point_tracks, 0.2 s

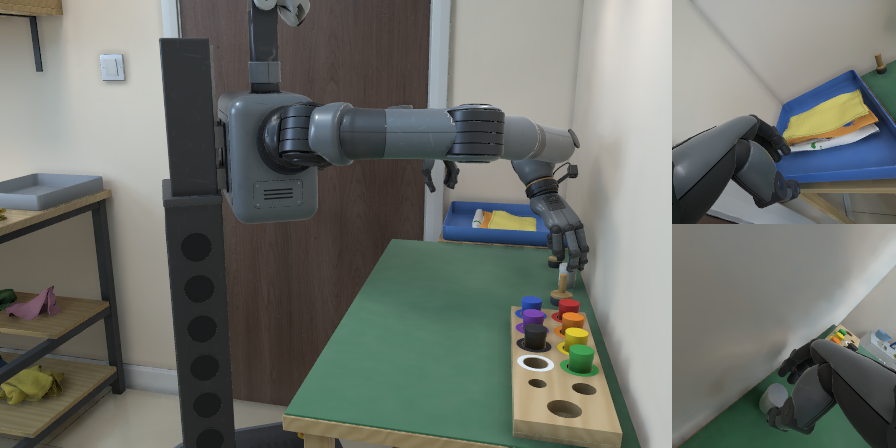R 472 71 1255, 16 95 27, 12 26 -96, 45, tips 16 16 124, 26 78 125, 6 78 125, -13 40 67. L 292 -108 1711, 17 94 29, -96 22 -17, 37, tips 17 -20 124, 26 -73 125, 6 -73 125, -15 -73 121. Base. Camera 1220, -1 -97 -26
0: (563.4, 201.3, 1.223)
1: (559.5, 253.0, 1.287)
2: (575.0, 263.0, 1.224)
3: (0.016, 0.016, 0.124)
4: (0.026, 0.078, 0.125)
5: (0.006, 0.078, 0.125)
6: (-0.013, 0.040, 0.067)
10: (435.3, 141.7, 1.675)
11: (431.0, 186.3, 1.706)
12: (450.0, 181.9, 1.715)
13: (0.017, -0.020, 0.124)
14: (0.026, -0.073, 0.125)
15: (0.006, -0.073, 0.125)
16: (-0.015, -0.073, 0.121)
base: (0.000, 0.000, 0.000)

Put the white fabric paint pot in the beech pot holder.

0: (563.1, 205.3, 1.225)
1: (559.2, 256.7, 1.289)
2: (574.6, 266.8, 1.226)
3: (0.017, 0.016, 0.124)
6: (-0.013, 0.040, 0.066)
10: (435.2, 141.6, 1.675)
11: (430.9, 186.2, 1.706)
12: (450.0, 181.8, 1.715)
15: (0.006, -0.074, 0.125)
